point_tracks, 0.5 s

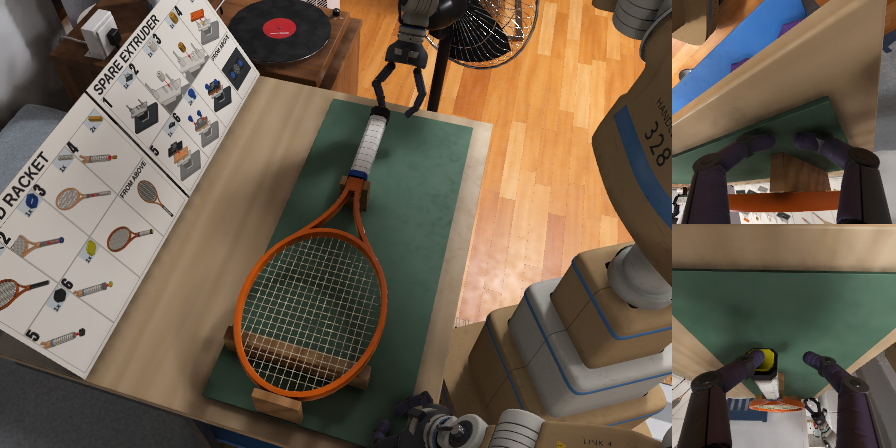R 136 -264 1289, -17 91 37, 95 25 -18, 44, tips 0 -31 145, 0 30 147. L 91 325 954, -40 13 91, -73 56 -40, 18, tips 0 18 130, 0 -17 130. Base. Camera 975, 0 -58 -82
0: (406.3, 53.2, 1.244)
1: (381.3, 104.1, 1.295)
2: (408.5, 110.2, 1.283)
3: (0.000, -0.031, 0.145)
4: (0.000, 0.030, 0.147)
10: (428.0, 430.1, 0.845)
11: (381.0, 423.5, 0.946)
12: (396.5, 408.0, 0.962)
13: (0.000, 0.018, 0.130)
14: (0.000, -0.017, 0.130)
base: (0.000, 0.000, 0.000)

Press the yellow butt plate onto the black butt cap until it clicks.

0: (405.3, 53.1, 1.247)
1: (380.9, 104.5, 1.295)
2: (408.2, 110.0, 1.284)
3: (0.000, -0.031, 0.147)
4: (0.000, 0.031, 0.147)
10: (431.6, 429.8, 0.838)
11: (383.6, 423.6, 0.939)
12: (400.2, 407.0, 0.955)
13: (0.000, 0.019, 0.132)
14: (0.000, -0.018, 0.132)
